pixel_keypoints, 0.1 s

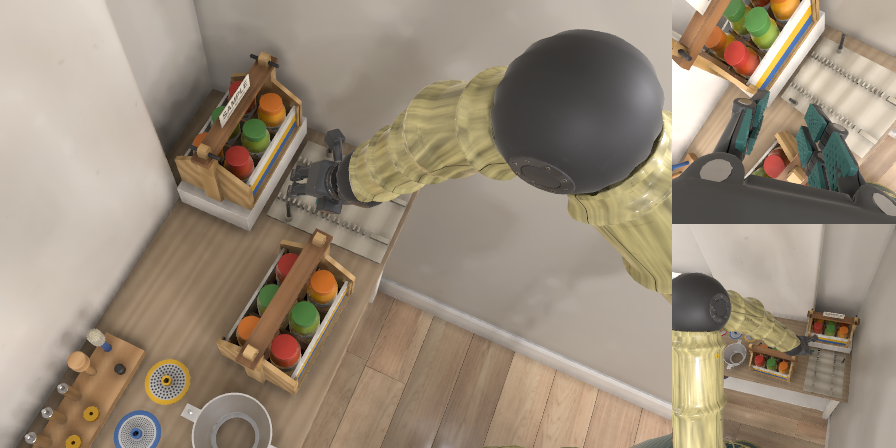R -47 -66 1132, -39 1 92, 90 23 38, 45. Camera 2003, 4 -43 -90

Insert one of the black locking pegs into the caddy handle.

R507423531462415525494423527
